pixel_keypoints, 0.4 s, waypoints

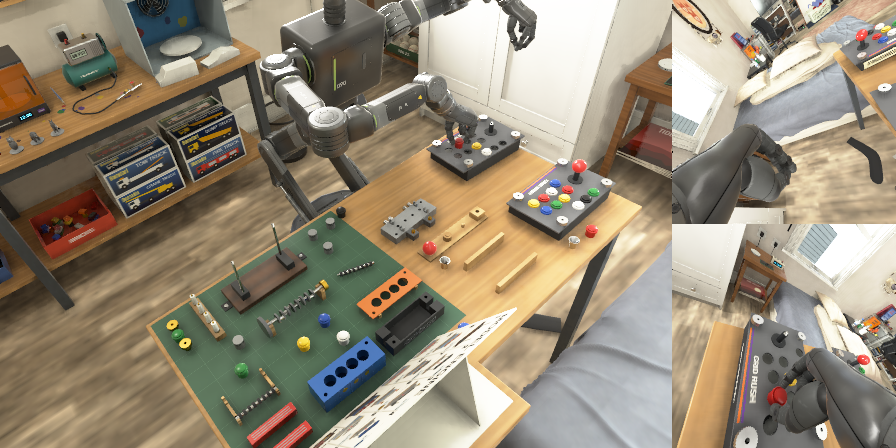R 360 -246 1424, 9 70 71, 98 -19 5, 13, tips 15 27 125, 15 64 126, 6 45 64, -10 42 58, -22 42 53. L 570 -558 1535, 10 71 70, -84 -32 44, 0, tips 12 -44 121, 24 -47 125, 7 -54 126, -10 -42 61, -22 -40 55. Base. Camera 1735, -10 -70 -70

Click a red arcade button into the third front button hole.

R624321504618376503625374503t501510498i502491498m500500500r500500500l501499501 L686175500675233501683234499t500501500i500500500m500503498l501500499 B500500500
